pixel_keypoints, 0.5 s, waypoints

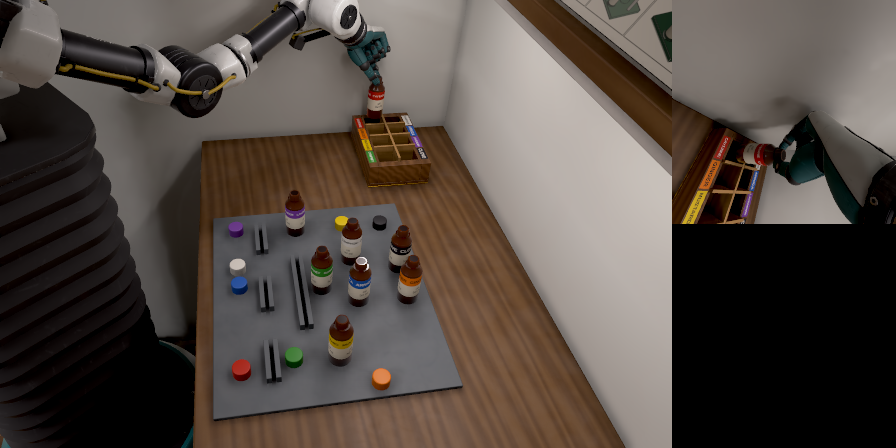R 87 -322 1202, 46 69 55, 11 -67 74, 6, tips 15 32 124, 15 61 125, 6 45 63, -10 43 56, -22 42 51. Base. Camera 735, 3 -74 -67

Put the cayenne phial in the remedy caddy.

R514231519537304520538297515t502512497i502489497m500500500r500499500l500500500 B499500500
